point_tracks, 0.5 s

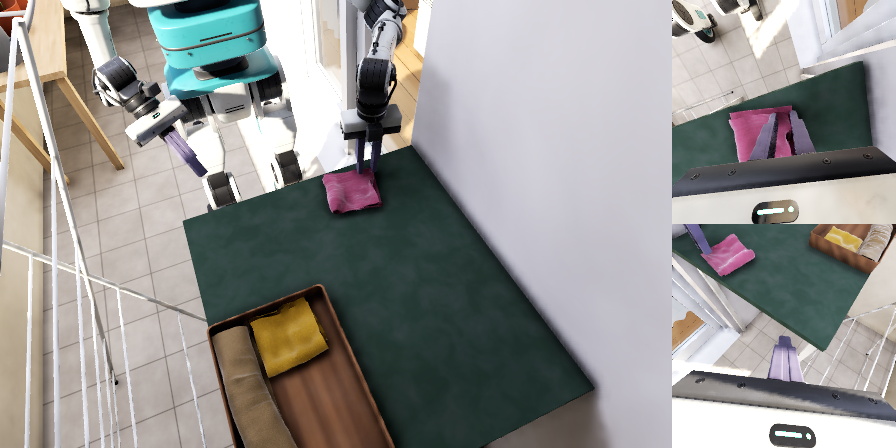R -322 -126 973, 55 73 41, -62 68 -40, 0. L 76 -142 1019, 0 59 81, 98 -16 12, 24. Base. Camera 784, -3 -57 -82
0: (163.2, 128.2, 0.924)
1: (202.6, 167.3, 0.977)
2: (196.3, 172.5, 0.969)
10: (368.9, 128.3, 0.922)
11: (374.1, 164.5, 1.021)
12: (357.1, 167.0, 1.016)
base: (0.000, 0.000, 0.000)

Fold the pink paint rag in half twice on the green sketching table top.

0: (163.3, 128.0, 0.924)
1: (202.6, 167.2, 0.977)
2: (196.3, 172.4, 0.969)
10: (369.2, 131.9, 0.934)
11: (374.4, 167.4, 1.033)
12: (357.6, 169.9, 1.028)
